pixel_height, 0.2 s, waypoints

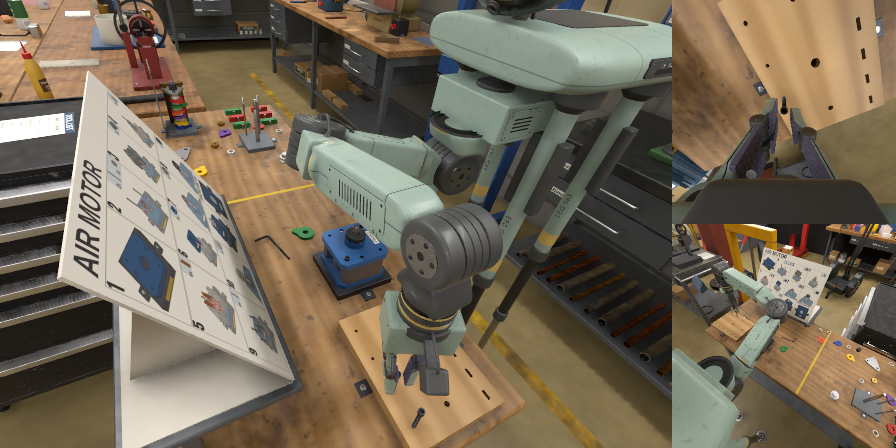R 121 459 235, 0 100 0, 100 0 0, 16. Base. Camera 524, 4 64 77, 100 -7 0

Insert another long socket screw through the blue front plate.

R399372065500500500491 B500500500
